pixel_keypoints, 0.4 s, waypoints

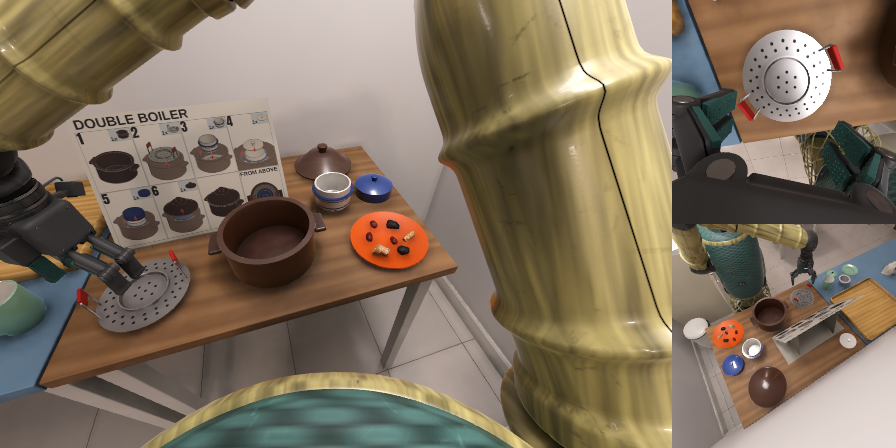R -392 86 409, -1 72 70, 98 13 -12, 112. Head -1 44. Camera 464, 0 -72 -69

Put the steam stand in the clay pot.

R246508653261567621323583626
